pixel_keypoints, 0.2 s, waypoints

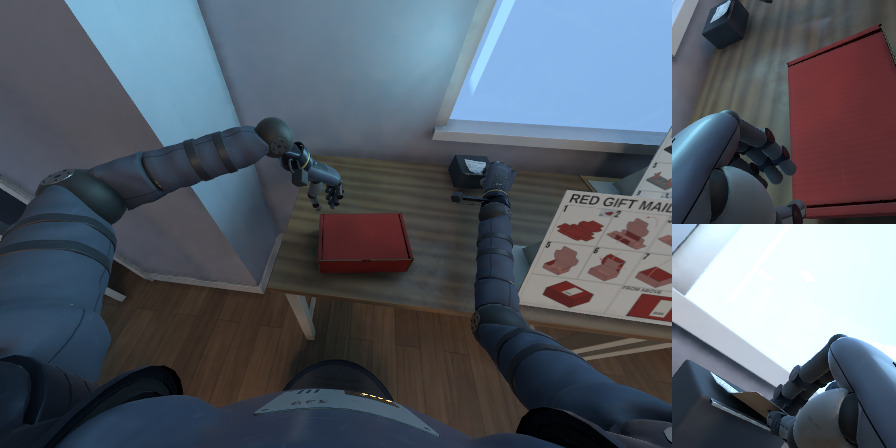R 506 -170 758, 33 -24 91, 23 -92 -32, 0, tips 15 41 123, 20 51 125, 4 52 124, -12 48 121, -28 49 110. L -28 -50 596, -6 66 74, -92 25 -30, 22, tips 15 -29 124, 21 -66 125, 4 -66 125, -13 -65 122, -27 -68 109. Base. Head 5 52. Camera 1390, 0 -62 -79

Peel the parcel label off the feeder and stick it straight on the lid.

R663414448648421459652407454t502515494i499489496m500497499r500499499l500501500 L490413498483473501495468497t500500500i500500500l499500500 B500500500
